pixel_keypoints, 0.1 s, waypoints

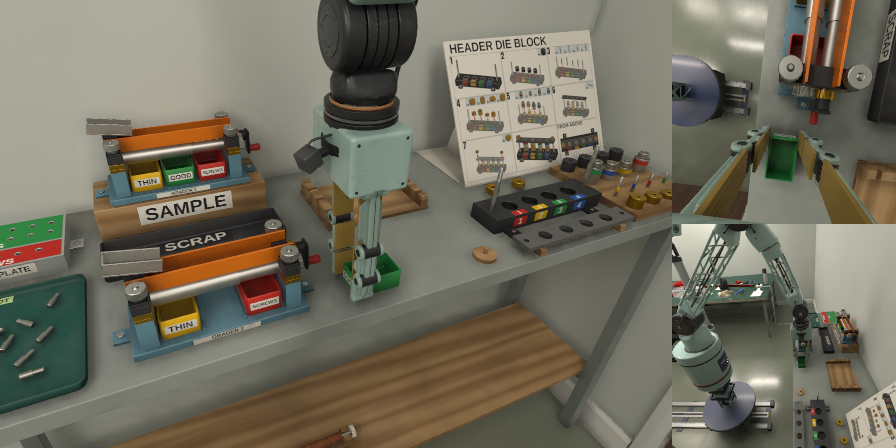R 24 70 685, -2 83 56, -41 -52 75, 53. Base. Camera 472, 3 -83 -56

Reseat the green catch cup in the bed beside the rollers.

R519466500525588505506550495 B500500500
